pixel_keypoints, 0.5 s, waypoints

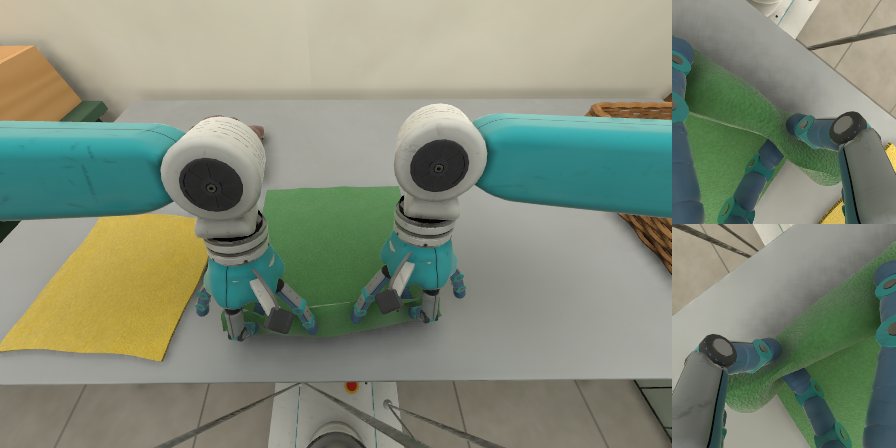R 102 111 332, 7 81 58, -21 -55 81, 5, tips 0 -12 121, 76 0 122, 0 7 118, -75 0 122. L -107 127 322, -6 81 58, -14 57 -81, 4, tips 0 12 122, 76 0 122, 0 -5 118, -76 0 122. Base. Head 0 54. Camera 395, 0 -58 -81

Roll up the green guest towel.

R569476667571600558566588551t500518487i500500500m500477482r500500500 L415490685419614568423602561t500479485i500500500m500523482r500500500 B500500500 E501497
